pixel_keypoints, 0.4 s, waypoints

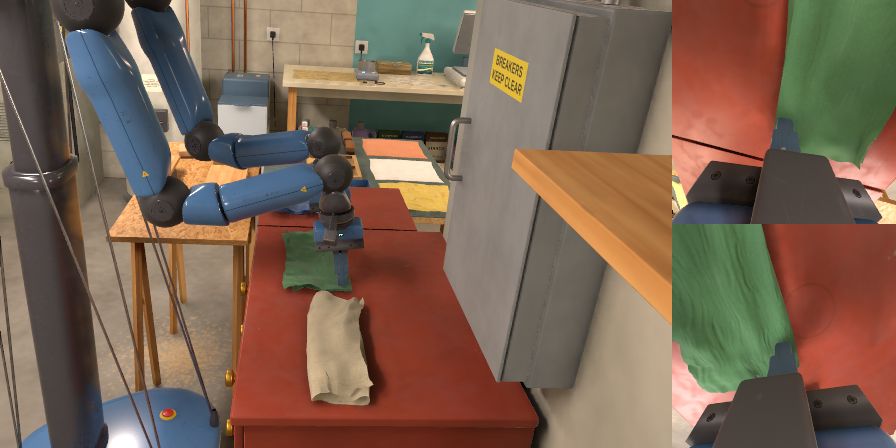R 13 109 1241, 8 91 40, 100 -9 1, 0. L -7 27 1425, 9 91 40, -100 10 -1, 0. Base. Camera 1530, 6 -91 -40

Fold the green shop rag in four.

R502502495501584494511582494 L492445507491515507499514507
